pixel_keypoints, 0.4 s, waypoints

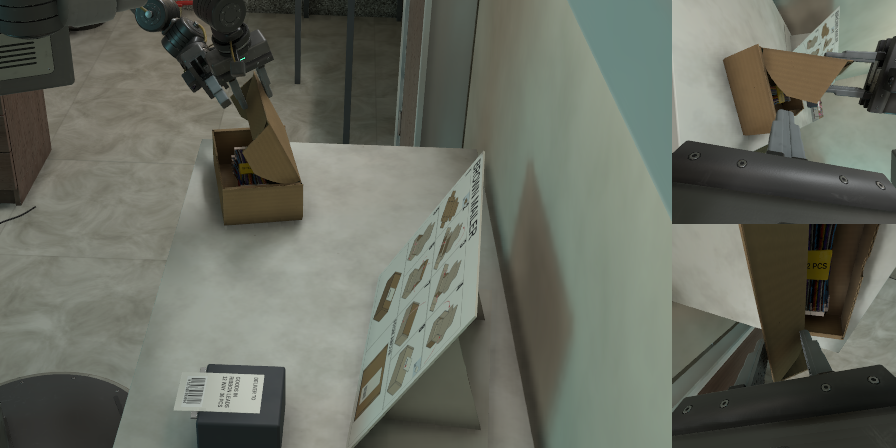R -154 -243 1919, 24 65 72, -89 44 -10, 41. L -225 -248 2028, 47 69 -55, -32 -45 -83, 0. Base. Camera 1010, 3 -84 -54

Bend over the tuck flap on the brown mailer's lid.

R398236500434298500403320500 L364261500
